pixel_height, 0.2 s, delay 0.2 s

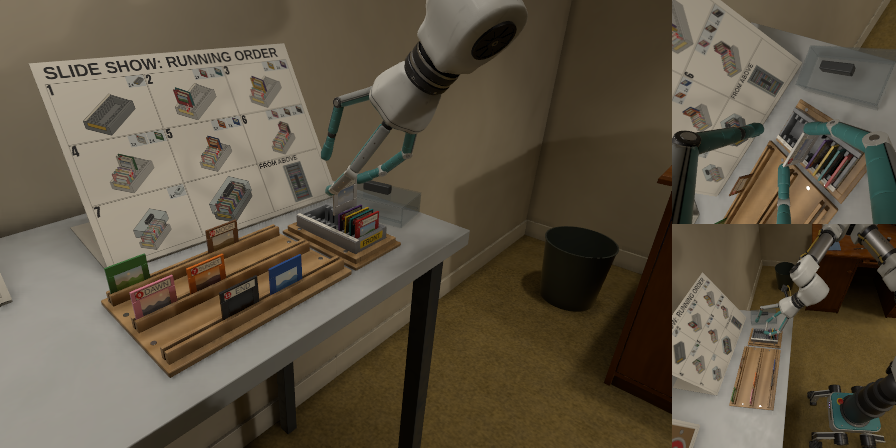R 7 239 644, -47 76 46, 54 66 -53, 56, tips 0 -35 200, 30 17 199, -30 17 199. Base. Camera 350, 0 45 89, 100 0 0

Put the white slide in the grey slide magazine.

R340181098500500500497i497500500m503500500 B500500500
